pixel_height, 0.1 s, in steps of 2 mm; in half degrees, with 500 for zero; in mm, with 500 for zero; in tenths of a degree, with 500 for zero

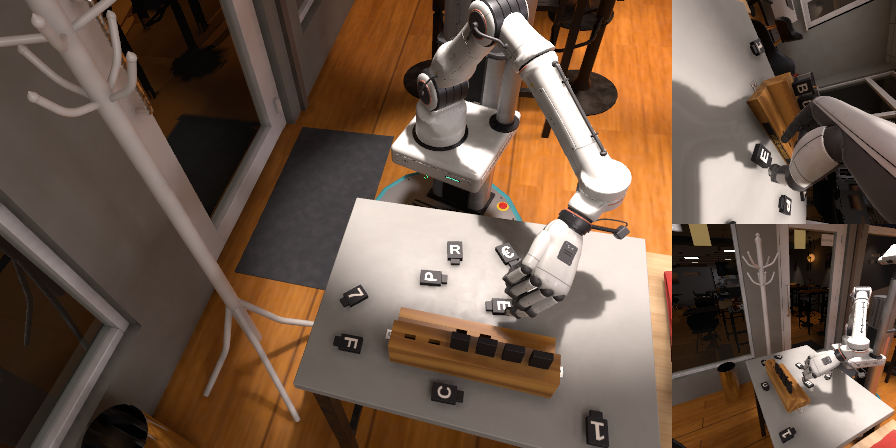R 256 987 515, -57 82 5, -26 -12 -96, 29, tips 21 31 177, 21 101 178, 9 62 105, -14 58 93, -31 55 84. Base. Camera 1900, -11 79 60, 99 13 0

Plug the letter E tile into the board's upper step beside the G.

R516298449511488507499t501501500i500500500m500500500r500501499l501501500 B500500500
